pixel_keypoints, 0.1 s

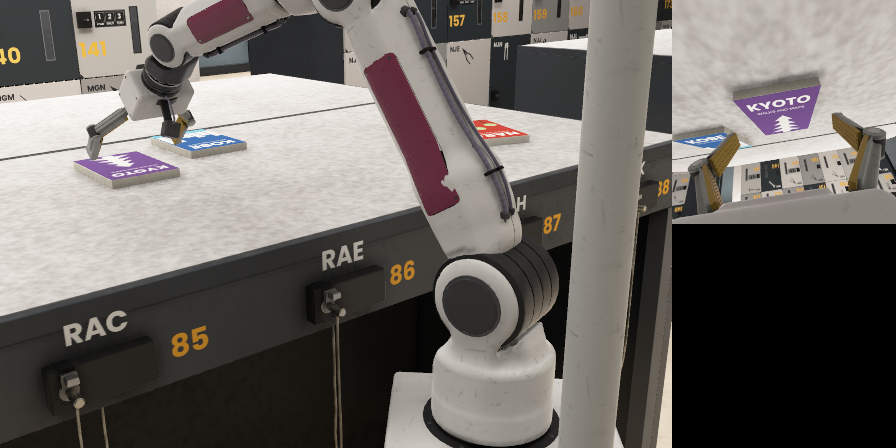R -351 -134 1325, -43 51 75, -77 23 -60, 144. Camera 1411, -3 -95 -31

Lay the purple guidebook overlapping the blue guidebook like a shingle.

R312320505340373504252394508
